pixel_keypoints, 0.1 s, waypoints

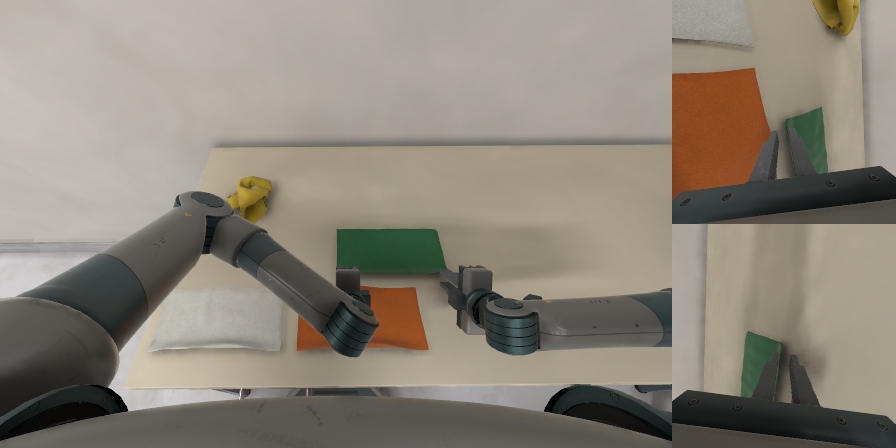R 278 139 703, 0 -10 100, 0 100 10, 20. L 23 140 702, 0 -9 100, 0 -100 -9, 20. Base. Head 0 55. Camera 1489, 0 -57 -82

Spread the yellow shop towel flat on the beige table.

R632585494609564501610592488 L508586493507565501507593488 B500500500 E498499
